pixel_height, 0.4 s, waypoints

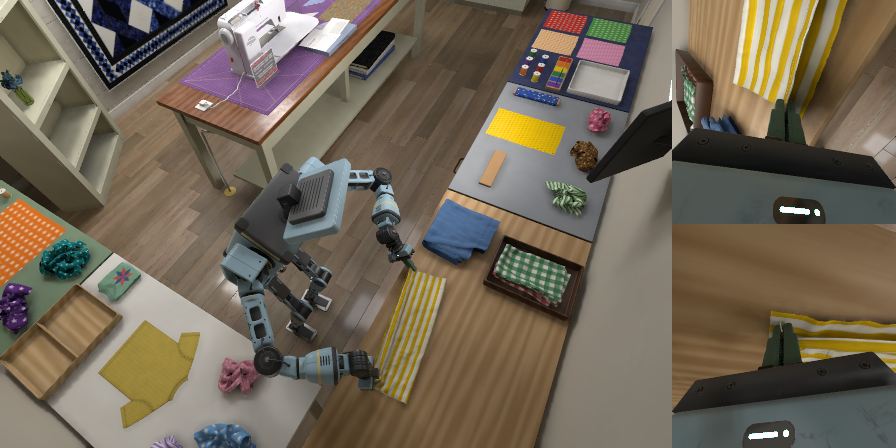R 21 1554 325, 22 97 -7, 10 5 99, 3. L 230 1554 802, 57 68 -46, -67 71 23, 2. Base. Camera 1576, -6 82 56, 100 8 0

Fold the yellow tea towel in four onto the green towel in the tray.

R367378022500500500497 L412267023500500500498 B500500500
